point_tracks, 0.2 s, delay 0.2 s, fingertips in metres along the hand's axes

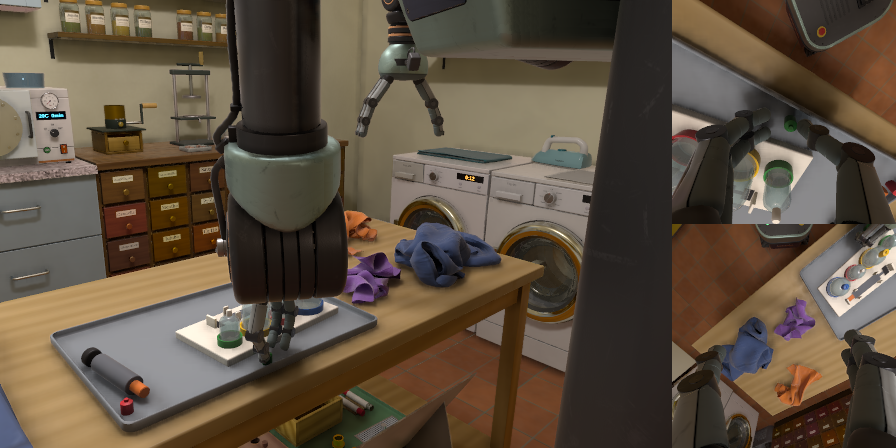R 119 -177 975, -2 96 27, -99 3 -17, 126, tips 0 -75 146, 12 74 147, -12 74 147. L -99 187 810, -2 96 27, -35 24 -90, 29, tips 0 23 145, 12 -23 147, -12 -22 147. Base. Camera 429, 2 -96 -27
0: (402.7, 59.5, 0.943)
1: (437.1, 127.3, 0.987)
2: (360.9, 127.3, 0.963)
3 thumb: (0.000, -0.075, 0.146)
4 index: (0.012, 0.074, 0.147)
5 middle: (-0.012, 0.074, 0.147)
10: (269.3, 271.2, 0.779)
11: (262.8, 351.8, 0.788)
12: (277.5, 337.6, 0.832)
13 thumb: (0.000, 0.023, 0.145)
14 index: (0.012, -0.023, 0.147)
15 middle: (-0.012, -0.022, 0.147)
base: (0.000, 0.000, 0.000)

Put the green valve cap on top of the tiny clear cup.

0: (402.7, 59.3, 0.943)
1: (437.1, 127.2, 0.987)
2: (360.9, 127.2, 0.962)
10: (266.6, 270.8, 0.770)
11: (260.0, 352.4, 0.780)
12: (275.1, 337.8, 0.824)
13 thumb: (0.000, 0.024, 0.146)
14 index: (0.012, -0.023, 0.146)
